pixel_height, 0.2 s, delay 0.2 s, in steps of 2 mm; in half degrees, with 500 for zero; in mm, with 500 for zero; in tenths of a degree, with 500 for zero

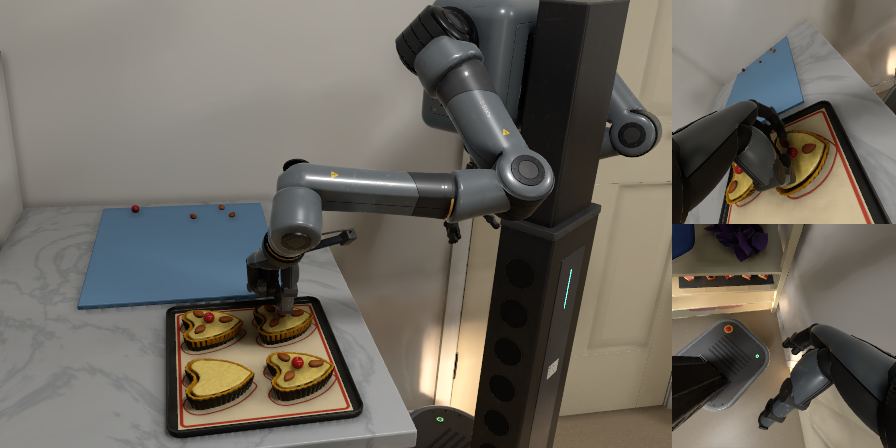R 365 650 1562, 37 84 -39, -75 52 41, 96, tips 17 -13 122, 29 106 123, 6 107 125, -18 107 121. L -76 564 1004, 0 100 0, 48 0 -88, 11, tips 17 -27 107, 26 -66 109, 6 -44 74, -13 -40 66. Base. Camera 1432, 1 38 92, 100 -4 0

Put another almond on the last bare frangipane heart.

R472230391 L250276446500493500499t500500500i500500500m500500500r500500500 B500500500
